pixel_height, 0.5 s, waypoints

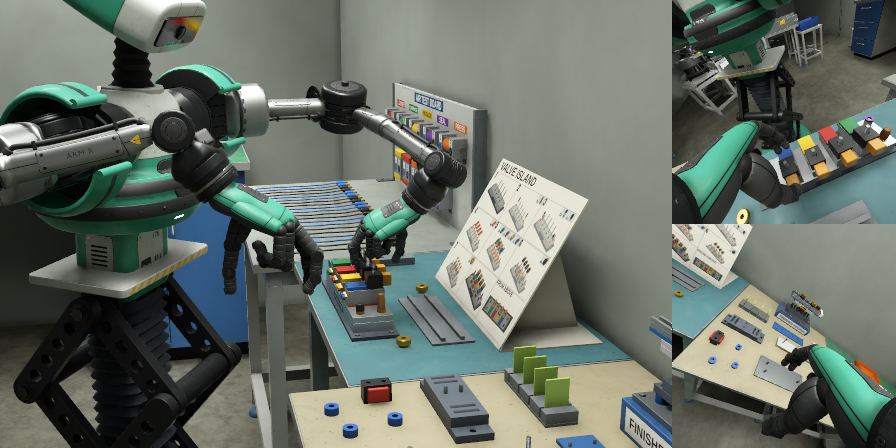R -90 329 991, 1 100 -1, 100 -1 1, 82, tips 15 -2 124, 24 95 126, 7 95 125, -10 40 66, -21 39 59. L 71 456 1514, -7 94 32, 98 0 19, 52, tips 15 -13 124, 24 -80 126, 6 -80 126, -10 -40 66, -22 -39 60. Base. Camera 582, -1 25 97, 100 2 0

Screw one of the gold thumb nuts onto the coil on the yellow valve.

R269282254500500500501t500499500i500500500m500500500l500500500 L389237139495413497473t501483499i500514499m500513499r500500499l501499499 B500500500
